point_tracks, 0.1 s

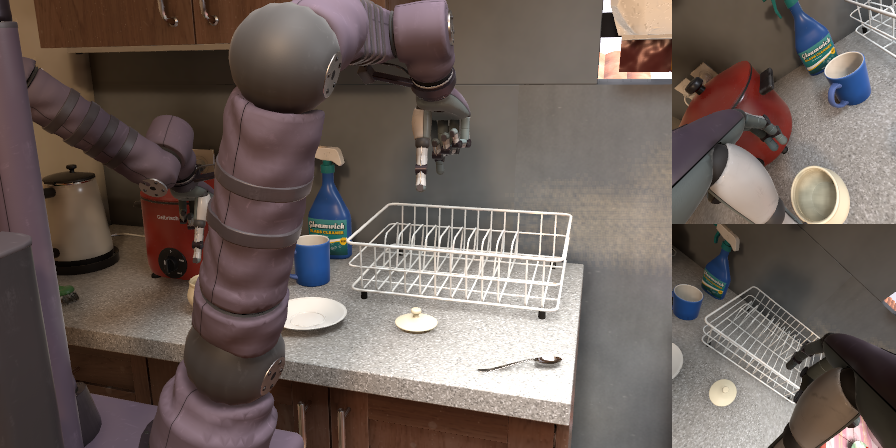R 150 -77 1086, 3 96 28, 35 -27 89, 82, tips 15 -25 137, 15 109 141, 6 35 80, -9 32 70, -22 32 63. L -252 43 1339, 3 96 28, -12 28 -95, 111, tips 15 21 139, 24 -105 141, 6 -105 140, -9 -32 70, -22 -32 62. Camera 545, -3 -96 -28
0: (430.7, 97.8, 1.052)
1: (422.4, 181.6, 1.041)
2: (437.3, 168.0, 1.132)
3: (0.015, -0.025, 0.137)
4: (0.015, 0.109, 0.141)
5: (0.006, 0.035, 0.080)
6: (-0.009, 0.032, 0.070)
7: (-0.022, 0.032, 0.063)
10: (200.5, 185.1, 1.305)
11: (195.1, 256.3, 1.276)
12: (215.3, 235.0, 1.401)
13: (0.015, 0.021, 0.139)
14: (0.024, -0.105, 0.141)
15: (0.006, -0.105, 0.140)
16: (-0.009, -0.032, 0.070)
17: (-0.022, -0.032, 0.062)

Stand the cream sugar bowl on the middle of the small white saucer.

0: (430.8, 98.0, 1.053)
1: (422.5, 181.8, 1.040)
2: (437.5, 168.1, 1.132)
3: (0.015, -0.024, 0.137)
6: (-0.009, 0.032, 0.071)
7: (-0.023, 0.032, 0.064)
10: (201.8, 205.7, 1.317)
11: (197.3, 276.6, 1.289)
12: (215.8, 253.7, 1.414)
16: (-0.009, -0.033, 0.071)
